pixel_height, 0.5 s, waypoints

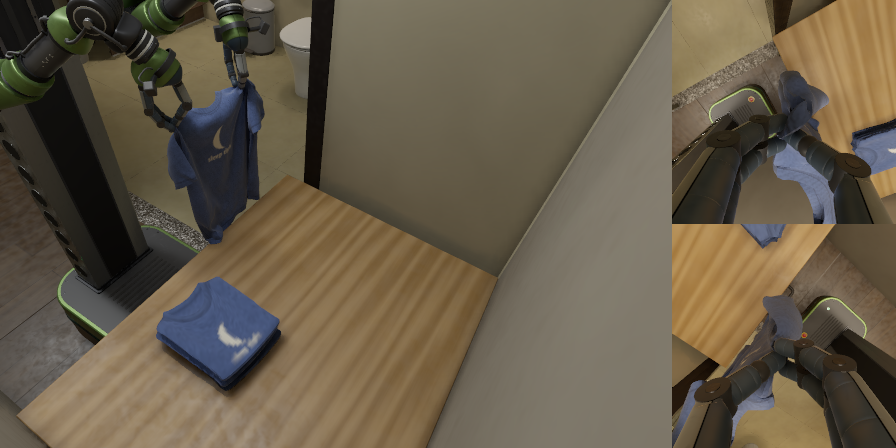R -298 540 763, 4 100 -3, -98 4 -22, 0, tips 0 -7 144, 12 0 146, -12 1 146. L -183 540 951, 5 100 -2, 45 -4 -89, 0, tips 0 8 146, 12 -4 147, -12 -4 146. Base. Camera 903, 7 73 68, 100 -9 0

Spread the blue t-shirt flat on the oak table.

R174140315t500531479i500474484m500475484 L240098315t500465476i500528483m500526484 B500500500
